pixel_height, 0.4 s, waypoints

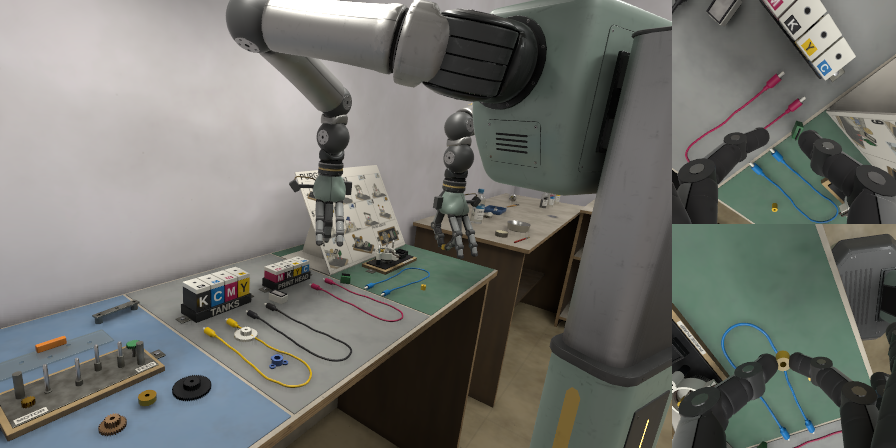R 323 317 1058, -1 100 1, 47 1 -88, 7, tips 0 -14 144, 23 85 142, 0 11 147, -23 81 144. L -4 283 957, 0 100 1, -9 -1 100, 23, tips 0 21 145, 23 -103 129, 0 -20 147, -23 -102 129. Base. Camera 427, 2 26 97, 100 -7 0

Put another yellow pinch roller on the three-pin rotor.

R413229126500509500493t500507498i500495502m500490496r500497501 L325232144500500500501t500501500i500500500m500500500r500500500 B500500500
